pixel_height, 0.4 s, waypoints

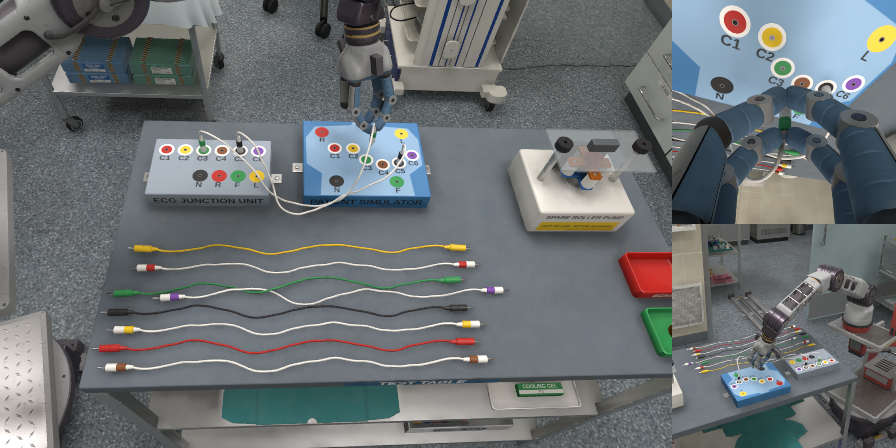R 110 633 648, 18 93 -32, 89 -1 46, 0, tips 18 -3 147, 18 7 148, -18 8 147, -18 -8 147. Base. Camera 767, 6 84 55, 100 -8 0

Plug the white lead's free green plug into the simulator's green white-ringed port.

R366125119499500501500t500511494i500483492m500485493r500515493 B500500500
